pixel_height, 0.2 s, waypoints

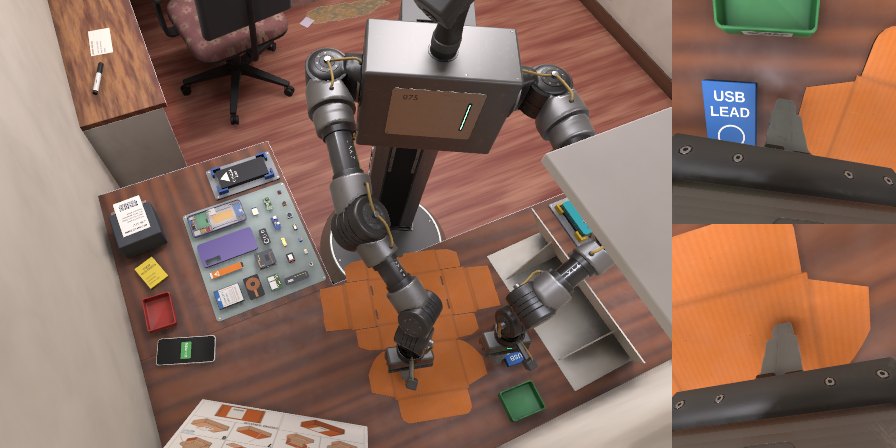R 221 1338 254, 4 97 -24, -99 0 -16, 0. L 458 1321 290, 4 97 -24, -99 0 -17, 0. Base. Camera 1352, 3 89 46, 100 -3 0

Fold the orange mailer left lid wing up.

R404374010500500500501 L494359028500501500501 B500500500
